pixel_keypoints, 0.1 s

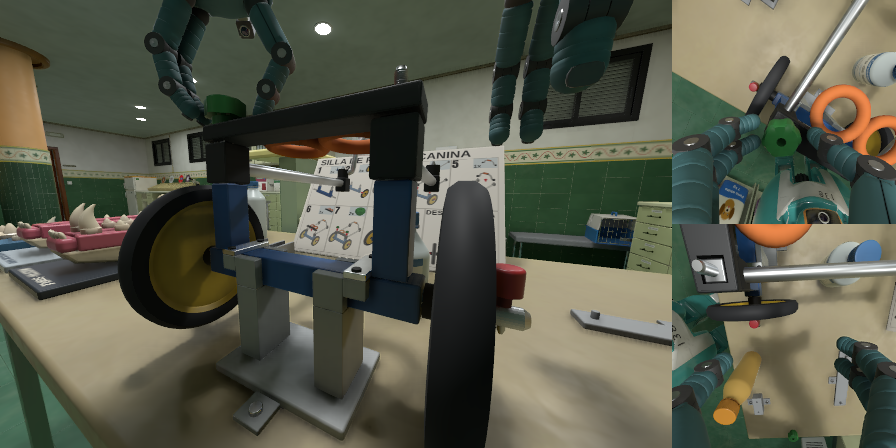R 134 -81 150, -1 99 15, 46 -13 88, 102, tips 0 -60 145, 12 59 147, -12 59 147. L -105 -116 221, -2 99 15, 100 1 3, 46, tips 0 32 146, 12 -31 147, -12 -31 147. Base. Head -8 9. Camera 1075, 0 -99 -15

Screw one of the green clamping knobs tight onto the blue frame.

R726082500t500500500i500501500m500500500 L385126504429332572349312425t500500500i500500500m500500500
